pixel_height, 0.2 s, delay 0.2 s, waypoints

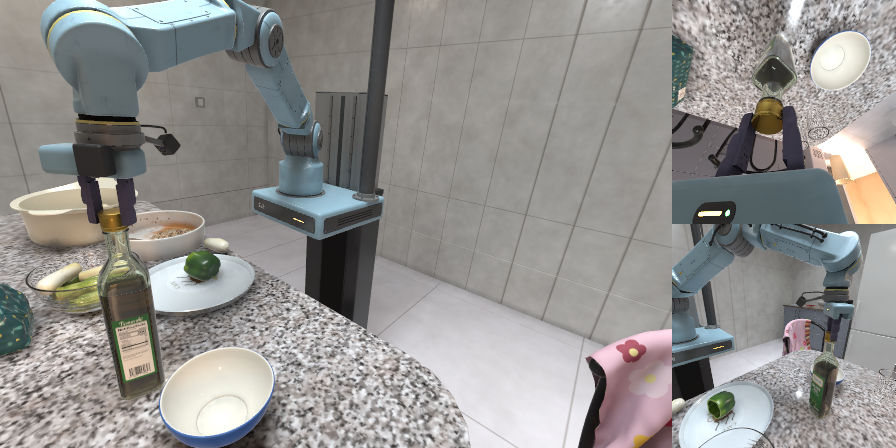R -271 146 393, 0 100 -1, 100 0 -2, 31. Base. Camera 436, 2 34 94, 100 -6 0

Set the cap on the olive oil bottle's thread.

R113220285499585499469 B500499500
